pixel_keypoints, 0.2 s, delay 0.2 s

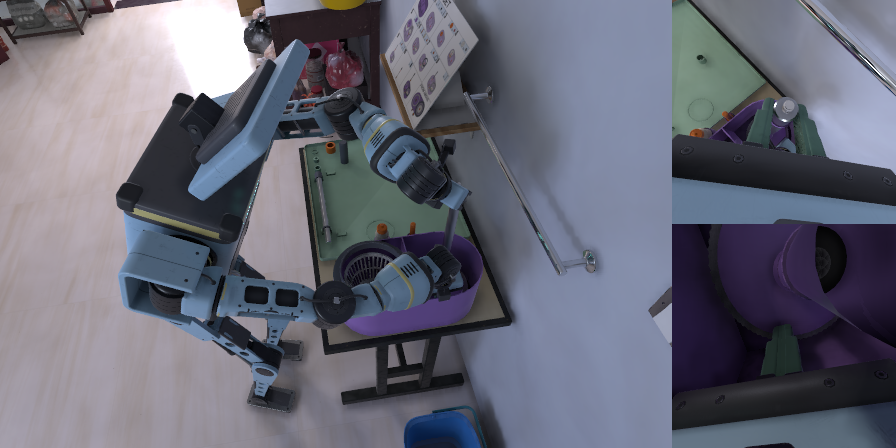R 294 210 1295, 15 53 83, 98 -22 -4, 0. L 279 -73 1043, 56 5 83, 68 53 -50, 24. Base. Camera 1959, -7 -63 -77

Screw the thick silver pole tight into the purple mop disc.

R603581501595610501605607501 L587421532621456508617447499 B500500500
